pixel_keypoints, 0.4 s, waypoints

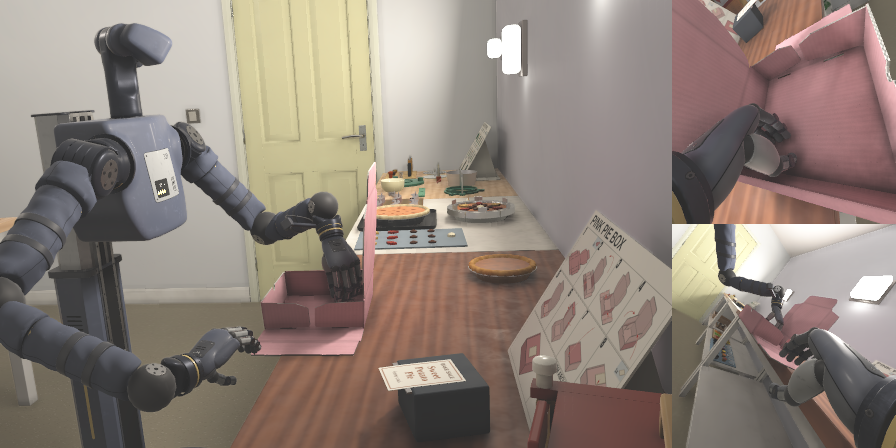R -185 260 1171, 43 50 75, 28 -87 41, 46, tips 15 16 124, 21 77 125, 4 77 125, -12 78 121, -28 80 109. L 2 170 1497, 5 96 26, -36 -23 91, 25, tips 15 -26 125, 21 -65 125, 4 -68 125, -13 -68 122, -28 -70 109. Base. Camera 1298, -7 -98 -21

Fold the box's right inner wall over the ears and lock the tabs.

R356726523398765528408709515t500500500i500500500m500500500r500500500l500500500 L498543501496607507504619501t500500499i501482502m499496502r500500499l500500500 B500500500
